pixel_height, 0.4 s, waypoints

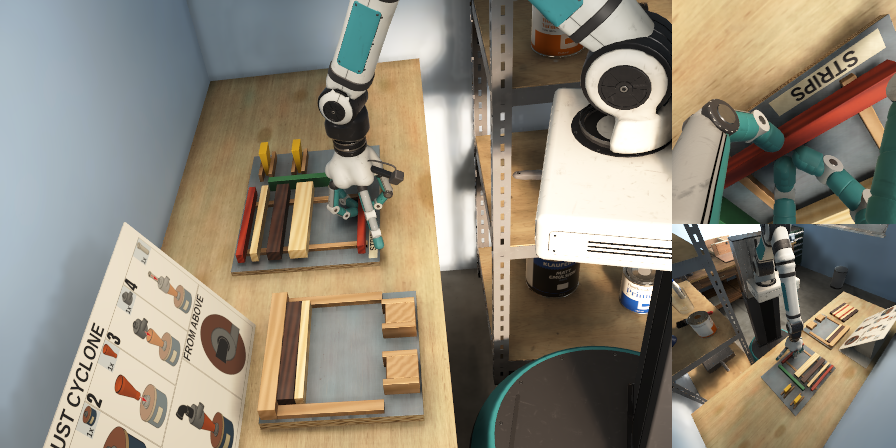R -88 946 1106, 0 100 -1, -100 0 4, 13, tips 0 -14 134, 112 -37 130, 9 12 134, -8 12 133, -109 -35 133. Base. Camera 985, -9 66 75, 99 14 0

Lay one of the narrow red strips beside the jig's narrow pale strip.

R360210038500500500487t500503498i494502506m499498498r500498498l499499499 B500500500
